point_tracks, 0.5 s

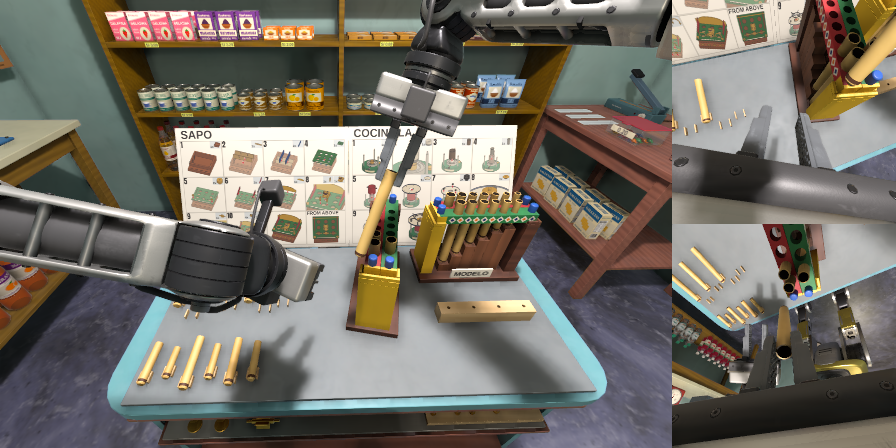R 79 -71 416, -29 88 36, 93 35 -10, 16. L -51 68 448, 27 18 95, 89 32 -32, 28. Base. Head 0 39. Camera 551, 0 -78 -63
0: (423.1, 86.0, 0.373)
1: (377.6, 169.6, 0.418)
2: (401.5, 178.0, 0.415)
10: (262.6, 263.7, 0.334)
11: (315.7, 272.9, 0.440)
12: (289.0, 261.4, 0.455)
base: (0.000, 0.000, 0.000)
head: (0.000, 0.679)

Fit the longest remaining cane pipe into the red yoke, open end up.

0: (426.6, 31.5, 0.329)
1: (392.2, 132.7, 0.403)
2: (414.1, 138.0, 0.393)
10: (205.1, 259.1, 0.402)
11: (255.9, 274.0, 0.510)
12: (231.7, 268.0, 0.521)
